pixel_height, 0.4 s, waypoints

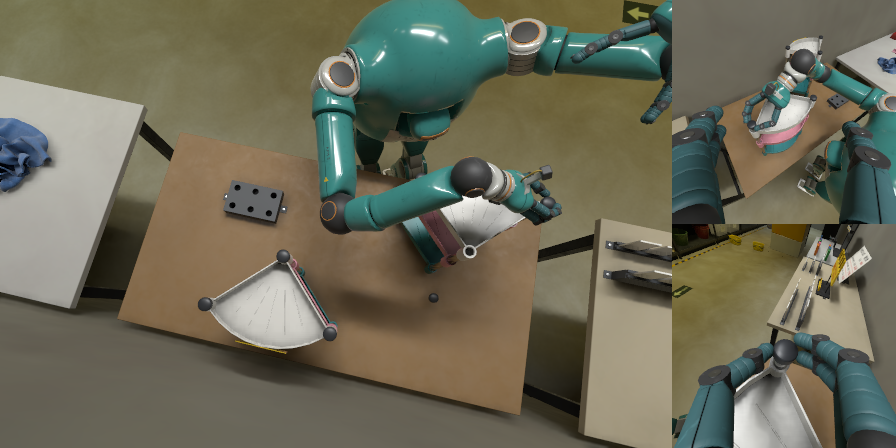R 439 780 222, 85 52 -4, 10 -24 -97, 22, tips 0 -20 146, 12 19 146, -12 21 147. L 459 571 362, -60 58 -55, -67 0 74, 126, tips 0 75 145, 12 -74 147, -12 -74 147. Base. Camera 1208, -1 98 22, 100 1 0

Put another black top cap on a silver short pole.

R540203405500500500496t500502500i500500500m500497499 L616083638
